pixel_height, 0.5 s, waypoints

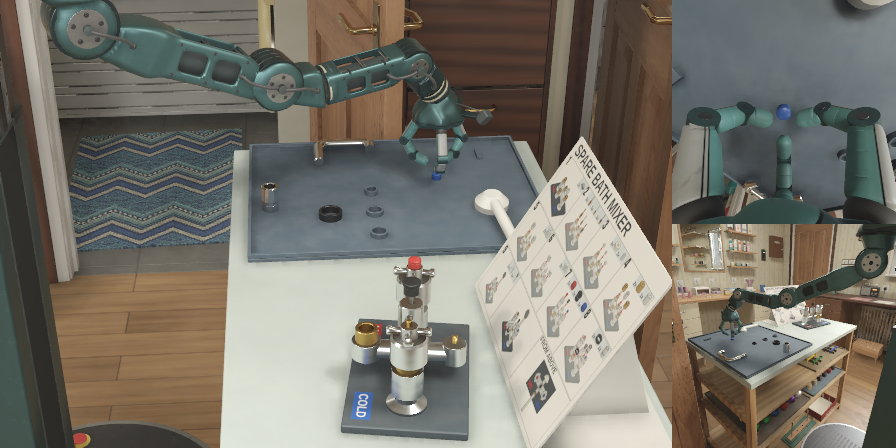R 184 923 1898, -1 100 0, -82 -1 -58, 30, tips 0 -23 136, 20 12 136, -20 12 137. Base. Camera 956, 0 48 88, 100 1 0

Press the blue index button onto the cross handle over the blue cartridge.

R436175014500500500497t500501501i499499500m501500500 B500500500
